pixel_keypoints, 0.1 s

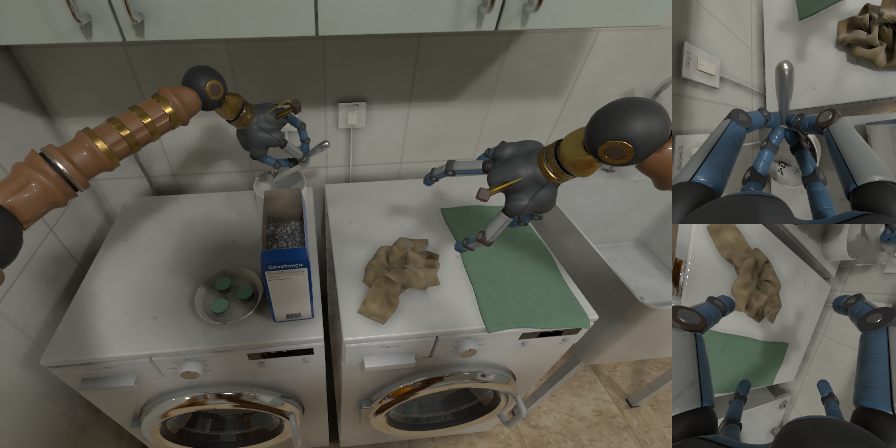R 271 -45 687, -29 23 93, 34 -88 33, 176, tips 0 -98 179, 98 0 179, 0 98 179, -98 0 179. L -94 -174 883, 55 29 78, 61 49 -62, 5, tips 0 17 177, 20 -1 178, 2 -8 178, -9 2 178. Camera 711, 0 -73 -69

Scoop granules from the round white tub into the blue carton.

R683432500625533499645401501t500501500i500500500m500500500r500500500 L419358518459393507456391503t500490495i483500491m498519488r520498487
